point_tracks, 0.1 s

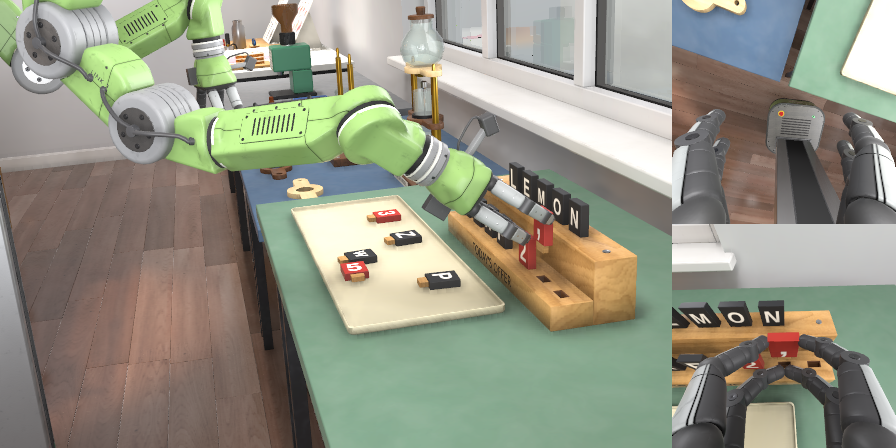R 248 -1 1076, 84 47 29, 17 28 -94, 31, tips 18 -23 147, 18 23 146, -18 7 142, -18 -7 142. L -216 -174 1621, 15 95 28, 45 19 -87, 126, tips 18 74 147, 18 -74 147, -18 -74 147, -18 74 147. Base. Camera 460, -8 -95 -31
0: (453.6, 177.2, 1.041)
1: (520.6, 216.9, 1.100)
2: (535.8, 228.0, 1.052)
3: (0.018, -0.023, 0.147)
4: (0.018, 0.023, 0.146)
5: (-0.018, 0.007, 0.142)
6: (-0.018, -0.007, 0.142)
10: (211.5, 70.8, 1.588)
11: (236.2, 136.6, 1.558)
12: (211.1, 129.4, 1.685)
13: (0.018, 0.074, 0.147)
14: (0.018, -0.074, 0.147)
15: (-0.018, -0.074, 0.147)
16: (-0.018, 0.074, 0.147)
base: (0.000, 0.000, 0.000)

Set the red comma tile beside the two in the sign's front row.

0: (453.4, 176.9, 1.041)
1: (522.5, 218.1, 1.093)
2: (533.4, 226.1, 1.059)
3: (0.018, -0.017, 0.145)
4: (0.018, 0.015, 0.144)
5: (-0.018, 0.015, 0.145)
6: (-0.018, -0.015, 0.145)
10: (211.4, 70.8, 1.588)
11: (236.1, 136.6, 1.557)
12: (211.0, 129.4, 1.685)
